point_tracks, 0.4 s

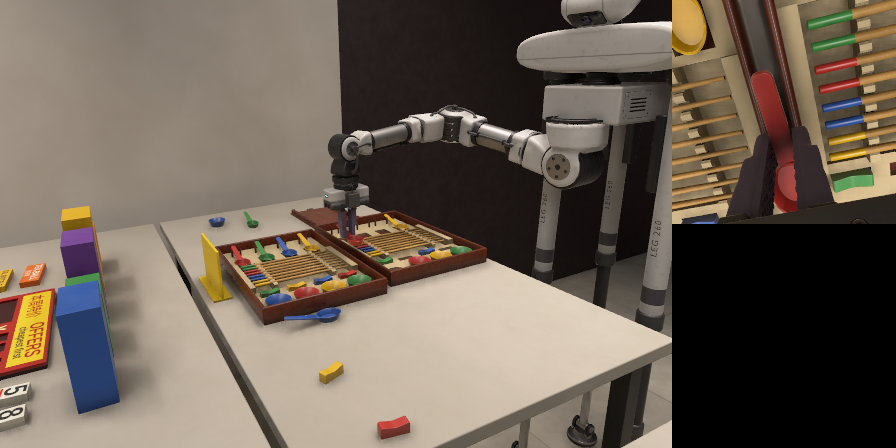R 31 21 1301, 4 95 29, 89 -17 42, 14. Base. Camera 492, -4 -95 -30
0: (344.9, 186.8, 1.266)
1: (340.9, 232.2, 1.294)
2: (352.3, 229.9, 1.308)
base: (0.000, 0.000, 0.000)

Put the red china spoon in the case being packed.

0: (338.8, 178.0, 1.375)
1: (336.1, 219.9, 1.405)
2: (344.9, 218.2, 1.417)
